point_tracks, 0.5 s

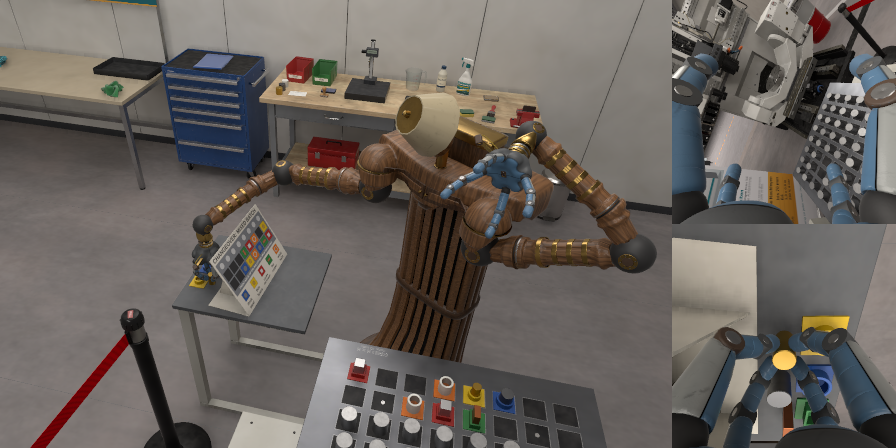R -550 227 2159, -3 79 61, -54 -53 66, 24, tips 0 -21 178, 22 0 177, 0 22 178, -22 0 177. L 374 -55 1230, -59 67 -45, -74 -23 63, 195, tips 0 110 179, 110 0 179, 0 -110 179, -110 0 179. Base. Camera 2346, 3 -79 -61
0: (206.9, 253.9, 2.086)
1: (212.2, 277.5, 2.145)
2: (208.5, 271.6, 2.173)
3: (0.000, -0.021, 0.178)
4: (0.022, 0.000, 0.177)
5: (0.000, 0.022, 0.178)
6: (-0.022, 0.000, 0.177)
10: (504.5, 171.4, 1.283)
11: (445.8, 193.0, 1.298)
12: (526.0, 210.5, 1.162)
13: (0.000, 0.110, 0.179)
14: (0.110, 0.000, 0.179)
15: (0.000, -0.110, 0.179)
16: (-0.110, 0.000, 0.179)
base: (0.000, 0.000, 0.000)

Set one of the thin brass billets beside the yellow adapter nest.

0: (207.4, 255.8, 2.093)
1: (212.0, 278.3, 2.156)
2: (209.6, 274.4, 2.175)
3: (0.000, -0.005, 0.168)
4: (-0.001, 0.000, 0.164)
5: (0.000, -0.002, 0.163)
6: (0.001, 0.000, 0.163)
10: (504.8, 171.4, 1.283)
11: (446.2, 192.9, 1.297)
12: (526.4, 210.5, 1.162)
